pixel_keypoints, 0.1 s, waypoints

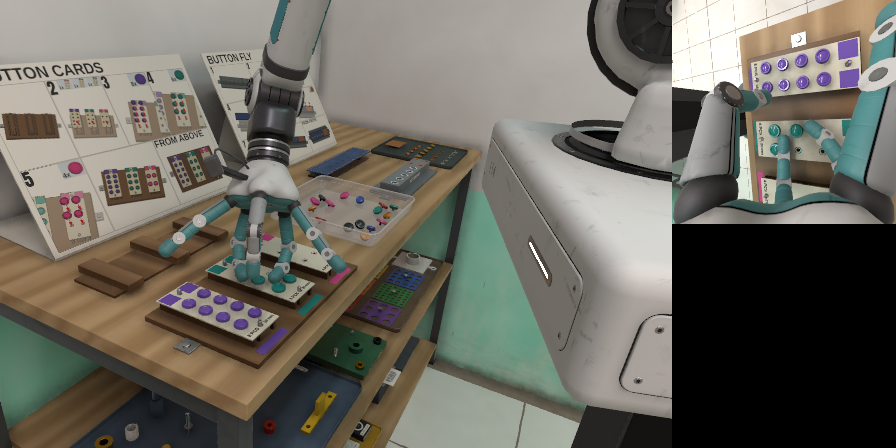R -107 63 669, -7 98 -19, -5 19 98, 57, tips 0 -37 147, 113 -37 129, 21 29 147, -22 29 146, -110 -36 132. Base. Camera 393, 8 -91 -41

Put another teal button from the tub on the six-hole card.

R429429490417553486423562494t500500500i500500500m499501500r499502501l497499497 B500500500
